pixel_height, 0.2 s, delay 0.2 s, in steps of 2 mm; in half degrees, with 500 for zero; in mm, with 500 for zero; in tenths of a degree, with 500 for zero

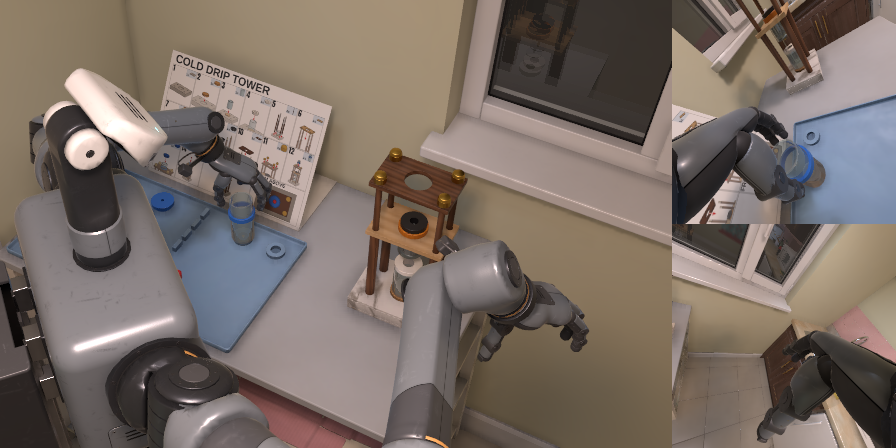R 285 979 734, 0 100 0, 92 0 40, 96, tips 17 -13 122, 29 106 123, 6 107 125, -18 107 121. L -161 1411 1414, 0 100 0, -100 0 1, 68, tips 17 -4 123, 27 -89 124, 6 -89 125, -13 -40 66. Base. Camera 2315, 2 72 69, 100 -3 0

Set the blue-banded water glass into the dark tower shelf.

R524338668 L239200453500500500501t500500500i500500500m500499500r500500500 B500500500
